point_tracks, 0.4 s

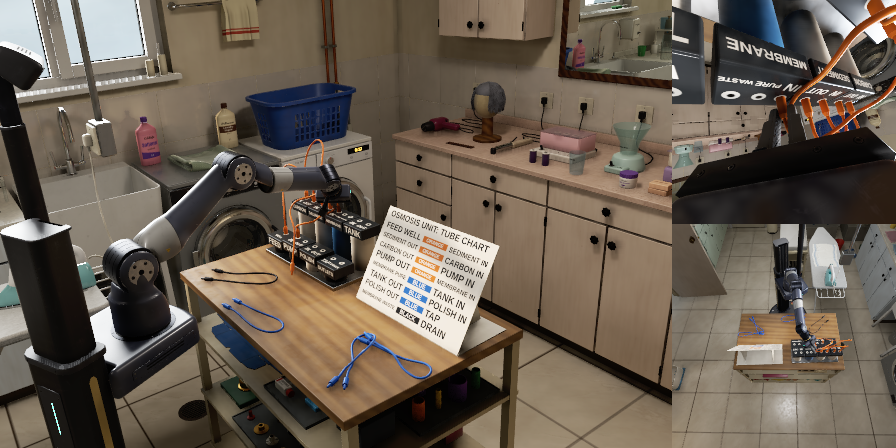R 8 -66 2123, 16 34 93, -99 1 16, 12. Base. Camera 935, -6 -92 -37
0: (331.5, 190.1, 2.012)
1: (341.9, 203.6, 2.120)
2: (332.6, 203.8, 2.126)
base: (0.000, 0.000, 0.000)

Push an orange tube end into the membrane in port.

0: (331.4, 189.5, 2.010)
1: (344.2, 203.1, 2.117)
2: (329.7, 203.3, 2.125)
